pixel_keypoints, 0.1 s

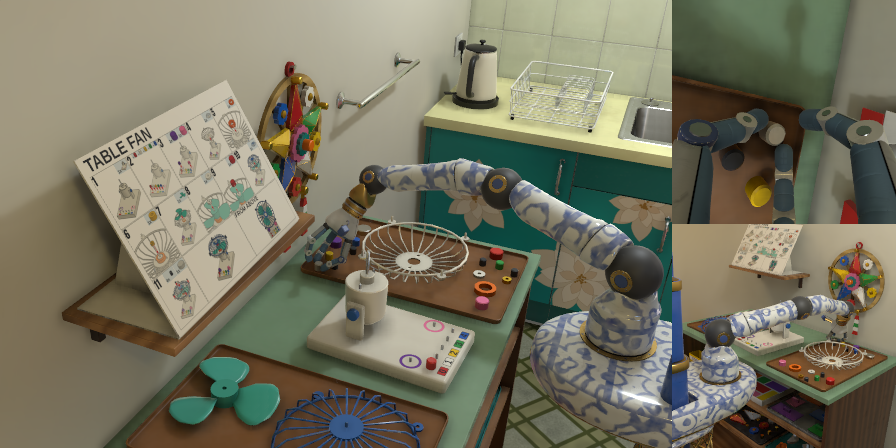R -48 93 1883, -57 81 16, -71 -58 40, 33, tips 0 -25 147, 21 12 146, -22 12 146. Base. Camera 1007, 2 -88 -47

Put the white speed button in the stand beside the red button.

R507496500487561501474545499t500502501i500500500m502499501 B500500500
